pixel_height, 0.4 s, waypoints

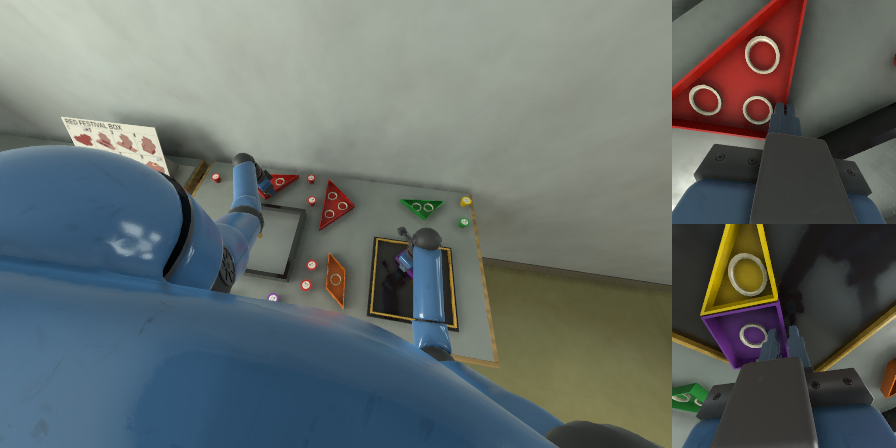R 263 810 276, 0 100 0, -82 0 -58, 16. L -293 817 630, 19 97 17, 68 0 -73, 3. Base. Camera 850, 0 87 49, 100 0 0

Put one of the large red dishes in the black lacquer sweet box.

R418266060500499501505 L274187083501522500498 B500500500
